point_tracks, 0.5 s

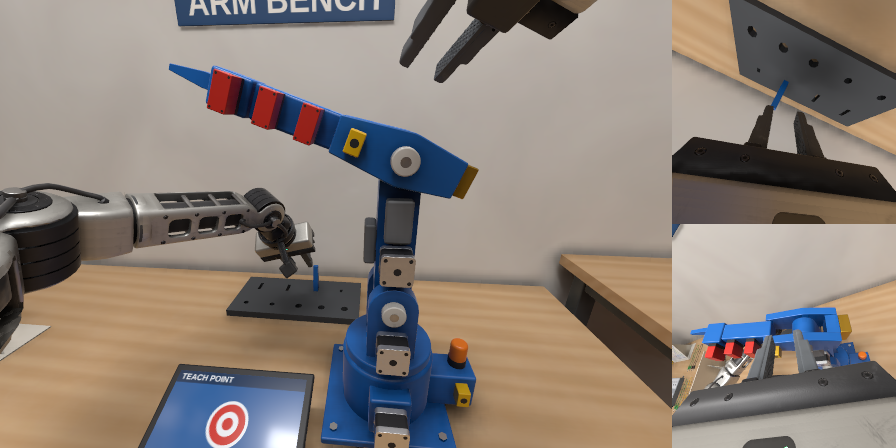R 86 -153 274, -26 19 95, 93 30 20, 26. L -81 89 682, 22 54 81, -97 21 12, 30. Base. Head 20 20. Camera 443, 0 -94 -34
0: (552.4, -103.4, 0.161)
1: (406.1, 45.9, 0.270)
2: (449.9, 66.7, 0.279)
10: (280.3, 235.1, 0.584)
11: (289.2, 264.0, 0.685)
12: (310.0, 259.8, 0.678)
base: (0.000, 0.000, 0.000)
head: (0.349, 0.349)

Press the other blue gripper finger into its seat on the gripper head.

10: (304.3, 251.6, 0.621)
11: (303.0, 267.9, 0.732)
12: (322.8, 268.8, 0.727)
